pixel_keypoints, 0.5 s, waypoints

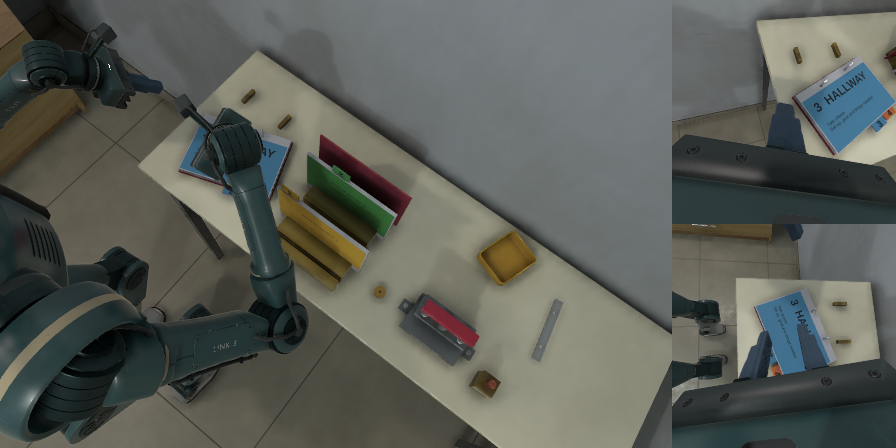R -230 -150 850, -42 -19 89, 49 -87 4, 34. L -374 -284 957, 58 -6 81, 46 84 -27, 0. Base. Camera 1755, 6 -33 -94

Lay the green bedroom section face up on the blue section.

R455317495421350487439320502 L262276500322302499317287501 B500500500
